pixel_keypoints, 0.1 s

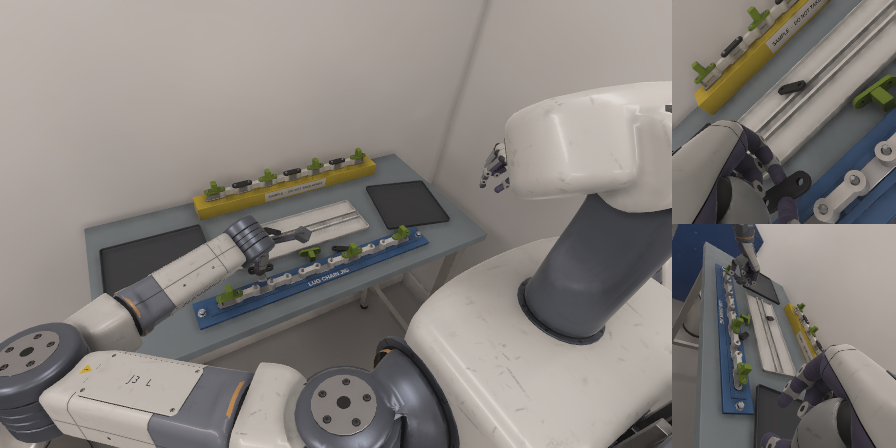R 379 -94 914, -33 70 63, -94 -26 -22, 15, tips 15 26 124, 15 67 125, 6 44 74, -10 40 66, -21 39 59. L -172 108 854, -2 75 66, 29 63 -71, 5, tips 18 -32 107, 18 -60 108, 6 -45 63, -10 -43 56, -22 -42 51. Base. Camera 712, 8 -74 -67

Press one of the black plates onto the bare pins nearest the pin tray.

R685380500658443499648439501t500499500i500500500m500500500r500500500l500500500 L419517487427579492424571485t501496498i501506497m500500500r500500500l501501501 B500500500
